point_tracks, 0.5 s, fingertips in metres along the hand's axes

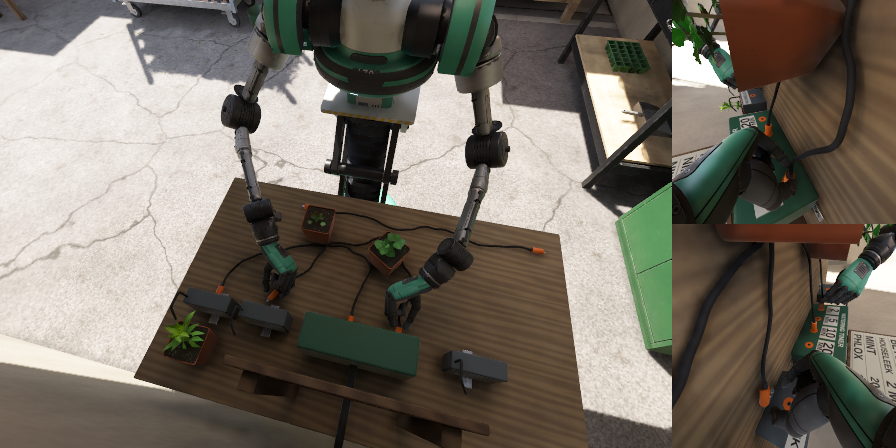R -165 180 828, -34 91 22, 92 38 -12, 17, tips 15 24 124, 15 70 126, 7 43 75, -10 40 66, -22 39 60. L 156 246 765, -9 98 15, 97 12 -23, 9, tips 15 -29 124, 17 -62 127, 7 -44 70, -10 -41 61, -22 -40 56. Base. Camera 837, -3 -50 -86
0: (287.7, 250.1, 0.801)
1: (267.8, 287.1, 0.830)
2: (280.1, 292.6, 0.826)
3 thumb: (0.015, 0.024, 0.124)
4 index: (0.015, 0.070, 0.126)
5 middle: (0.007, 0.043, 0.075)
6 ring: (-0.010, 0.040, 0.066)
7 little: (-0.022, 0.039, 0.060)
10: (403.7, 275.6, 0.748)
11: (403.7, 322.9, 0.762)
12: (391.9, 320.6, 0.769)
13 thumb: (0.015, -0.029, 0.124)
14 index: (0.017, -0.062, 0.127)
15 middle: (0.007, -0.044, 0.070)
16 ring: (-0.010, -0.041, 0.061)
17 little: (-0.022, -0.040, 0.056)
base: (0.000, 0.000, 0.000)

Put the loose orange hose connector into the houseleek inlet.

0: (289.4, 252.9, 0.807)
1: (267.4, 285.0, 0.848)
2: (277.4, 293.1, 0.835)
7 little: (-0.021, 0.039, 0.059)
10: (403.7, 275.6, 0.749)
11: (405.7, 323.1, 0.764)
12: (389.6, 319.9, 0.773)
13 thumb: (0.015, -0.022, 0.124)
14 index: (0.015, -0.071, 0.125)
15 middle: (0.006, -0.043, 0.074)
16 ring: (-0.010, -0.040, 0.066)
17 little: (-0.022, -0.040, 0.058)
